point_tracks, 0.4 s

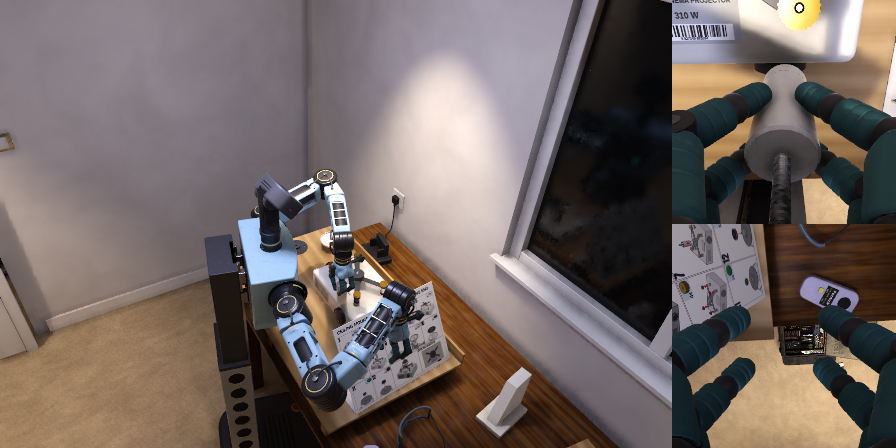R 162 368 1519, -2 80 60, 46 54 -70, 38, tips 19 -27 131, 19 28 131, -19 27 131, -19 -27 131. L 21 235 1906, -1 80 60, 48 53 -70, 12, tips 19 14 129, 19 -15 130, -19 -15 130, -19 14 130. Base. Camera 1607, 3 -80 -60
0: (394.8, 321.3, 1.447)
1: (385.7, 342.6, 1.540)
2: (396.4, 357.0, 1.498)
3: (0.019, -0.027, 0.131)
4: (0.019, 0.028, 0.131)
5: (-0.019, 0.027, 0.131)
6: (-0.019, -0.027, 0.131)
10: (341.5, 262.7, 1.834)
11: (342.9, 290.4, 1.894)
12: (338.6, 284.9, 1.917)
13: (0.019, 0.014, 0.129)
14: (0.019, -0.015, 0.130)
15: (-0.019, -0.015, 0.130)
16: (-0.019, 0.014, 0.130)
base: (0.000, 0.000, 0.000)

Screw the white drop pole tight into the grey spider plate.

0: (394.8, 321.2, 1.447)
1: (385.6, 342.6, 1.540)
2: (396.5, 357.0, 1.498)
10: (345.2, 250.5, 1.853)
11: (346.9, 275.8, 1.925)
12: (341.5, 275.1, 1.927)
13: (0.018, -0.006, 0.119)
14: (0.019, 0.016, 0.112)
15: (-0.019, 0.016, 0.111)
16: (-0.019, -0.015, 0.112)
